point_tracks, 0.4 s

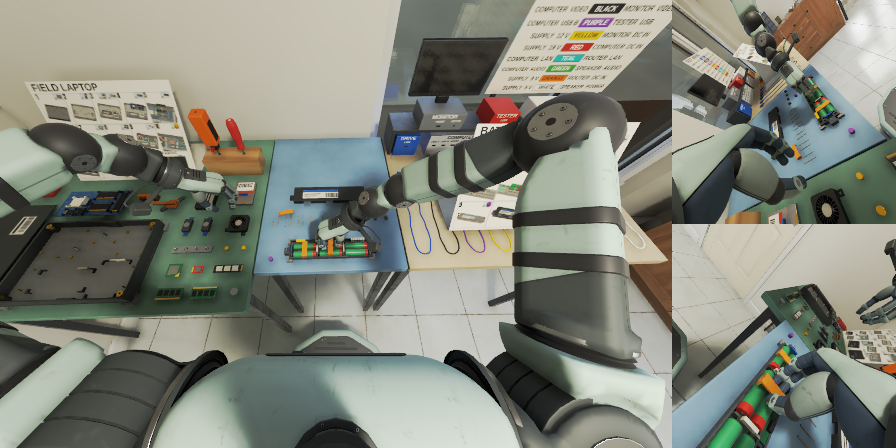R -15 59 628, -2 53 85, -100 3 -4, 10, tips 13 28 105, 20 52 105, 5 51 105, -9 36 47. L -276 -43 548, 0 53 85, -94 29 -17, 24, tips 13 -21 104, 20 -58 105, 5 -57 105, -8 -34 55. Base. Head 0 58. Camera 609, 0 -53 -85
0: (329.4, 221.2, 0.526)
1: (335.0, 243.9, 0.628)
2: (324.3, 244.3, 0.627)
3: (0.013, 0.028, 0.105)
4: (0.020, 0.052, 0.105)
5: (0.005, 0.051, 0.105)
6: (-0.009, 0.036, 0.047)
10: (195.9, 169.4, 0.446)
11: (212.6, 207.9, 0.544)
12: (231.2, 202.9, 0.552)
13: (0.013, -0.021, 0.104)
14: (0.020, -0.058, 0.105)
15: (0.005, -0.057, 0.105)
16: (-0.008, -0.034, 0.055)
base: (0.000, 0.000, 0.000)
head: (-0.001, 1.014)

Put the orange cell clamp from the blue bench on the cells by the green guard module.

0: (329.2, 224.1, 0.535)
1: (333.4, 245.6, 0.638)
2: (326.3, 246.1, 0.637)
3: (0.013, 0.037, 0.102)
4: (0.019, 0.048, 0.104)
5: (0.005, 0.046, 0.104)
10: (195.9, 169.3, 0.446)
11: (212.6, 207.8, 0.544)
12: (231.2, 202.9, 0.552)
13: (0.013, -0.021, 0.105)
14: (0.020, -0.058, 0.106)
